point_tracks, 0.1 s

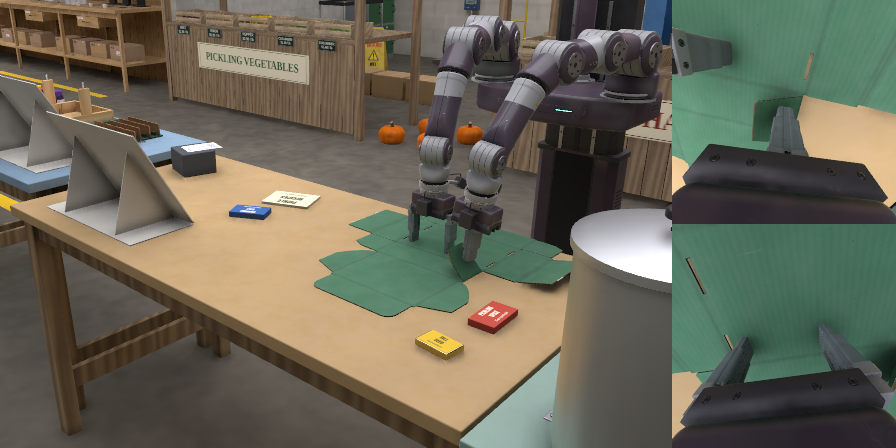R 228 42 1673, 0 93 36, 72 25 -64, 93. L 293 66 1528, -8 89 44, 72 36 -59, 0. Base. Camera 662, 0 -93 -36
0: (432.7, 193.0, 1.630)
1: (411.5, 234.4, 1.710)
2: (450.0, 246.9, 1.637)
10: (478.2, 203.7, 1.475)
11: (472.7, 255.1, 1.522)
12: (465.1, 251.6, 1.534)
base: (0.000, 0.000, 0.000)

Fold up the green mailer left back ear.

0: (432.5, 197.4, 1.635)
1: (411.5, 238.5, 1.715)
2: (449.9, 251.0, 1.641)
10: (467.7, 209.6, 1.500)
11: (467.7, 261.7, 1.538)
12: (460.0, 259.0, 1.551)
